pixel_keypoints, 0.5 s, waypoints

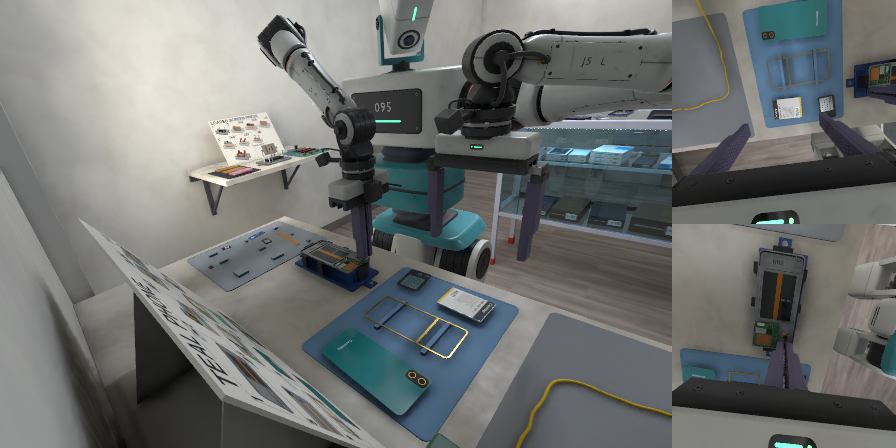R 61 57 690, 10 91 40, 70 -35 62, 4. L 225 24 515, 10 91 40, -70 -22 68, 128. Base. Camera 393, -10 -91 -40

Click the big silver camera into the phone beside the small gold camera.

R523467507525547509530542503 L644411500 B500500500
